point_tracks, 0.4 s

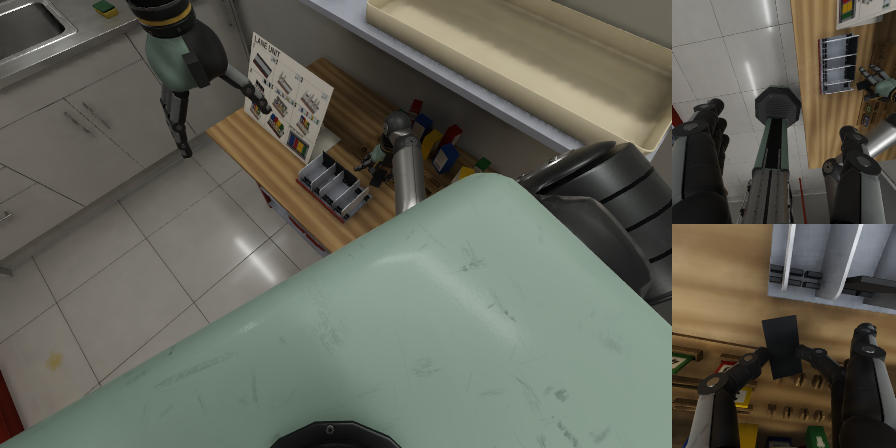R 157 -177 909, -5 41 91, -84 -51 18, 28, tips 0 -26 144, 23 85 142, 0 20 147, -23 79 145. L -190 -171 422, 0 41 91, 86 -47 21, 126, tips 0 76 145, 23 -74 147, 0 -74 147, -23 -74 147. Base. Head -31 66. Camera 820, 0 -40 -91
0: (386.2, 152.4, 0.800)
1: (384.1, 177.4, 0.905)
2: (372.5, 171.2, 0.913)
3: (0.000, -0.026, 0.144)
4: (0.023, 0.085, 0.142)
5: (0.000, 0.020, 0.147)
6: (-0.023, 0.079, 0.145)
10: (182.7, 46.5, 0.312)
11: (262.1, 105.2, 0.437)
12: (179.5, 138.7, 0.406)
13: (0.000, 0.076, 0.145)
14: (0.023, -0.074, 0.147)
15: (0.000, -0.074, 0.147)
16: (-0.023, -0.074, 0.147)
base: (0.000, 0.000, 0.000)
head: (-0.543, 1.151)

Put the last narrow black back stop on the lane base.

0: (375.7, 146.8, 0.743)
1: (370.0, 174.3, 0.847)
2: (362.0, 169.0, 0.853)
3: (0.000, -0.017, 0.142)
4: (0.023, 0.090, 0.139)
5: (0.000, 0.004, 0.141)
6: (-0.023, 0.078, 0.145)
10: (182.8, 46.5, 0.313)
11: (262.0, 105.2, 0.438)
12: (179.5, 138.6, 0.407)
